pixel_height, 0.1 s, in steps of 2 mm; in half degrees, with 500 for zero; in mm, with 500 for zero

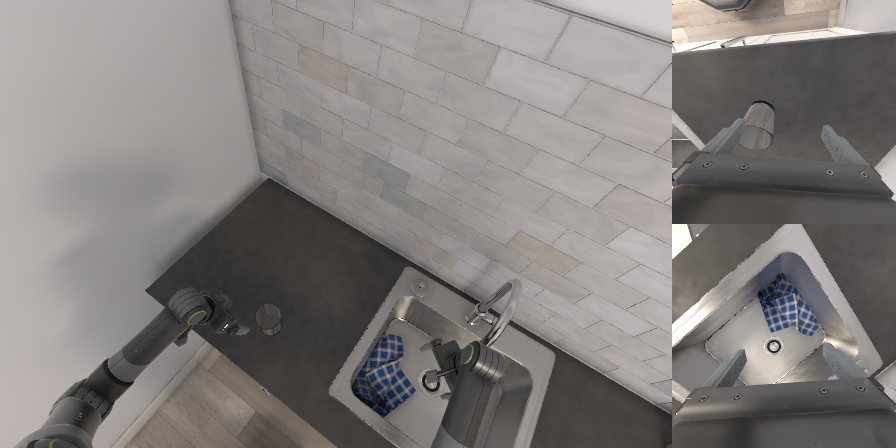R 309 934 184, -16 98 10, -36 -15 92, 110. L -239 965 332, 25 94 23, -72 2 70, 110. Camera 1267, 5 83 56, 100 -6 0

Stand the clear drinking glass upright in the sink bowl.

R429368164502516509500 L243316148507505493500
